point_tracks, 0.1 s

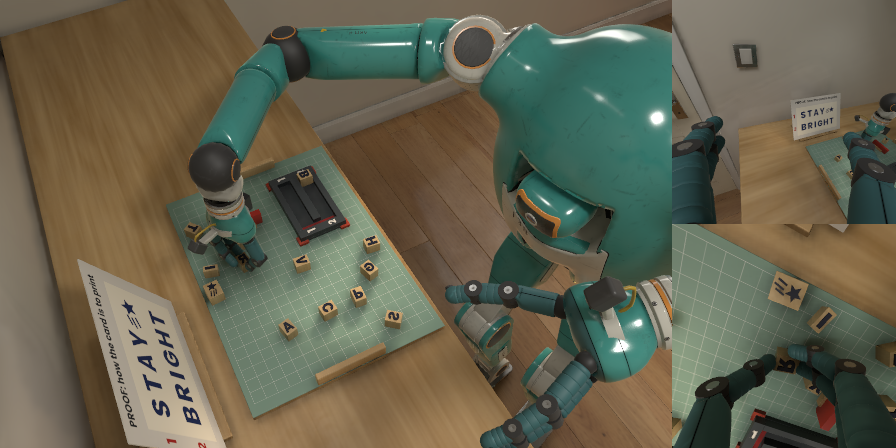R -164 63 1061, 5 62 79, -81 -44 40, 16, tips 0 -17 144, 12 12 145, -12 19 147. L 131 127 557, -91 32 25, -10 -78 62, 126, tips 0 75 145, 12 -74 147, -12 -74 147. Base. Camera 904, -5 -62 -78
0: (228.4, 215.9, 0.967)
1: (249.1, 263.5, 1.054)
2: (233.9, 254.2, 1.068)
3: (0.000, -0.017, 0.144)
4: (0.012, 0.012, 0.145)
5: (-0.012, 0.019, 0.147)
10: (612.3, 325.1, 0.527)
11: (459.7, 293.8, 0.602)
12: (499.6, 440.9, 0.512)
13: (0.000, 0.075, 0.145)
14: (0.012, -0.074, 0.147)
15: (-0.012, -0.074, 0.147)
base: (0.000, 0.000, 0.000)

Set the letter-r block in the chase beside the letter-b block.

0: (230.8, 203.2, 0.957)
1: (248.6, 249.7, 1.048)
2: (239.4, 245.1, 1.055)
3: (0.000, -0.006, 0.140)
4: (0.012, 0.008, 0.143)
5: (-0.012, 0.005, 0.142)
10: (612.5, 325.1, 0.527)
11: (459.8, 293.8, 0.602)
12: (499.8, 440.9, 0.512)
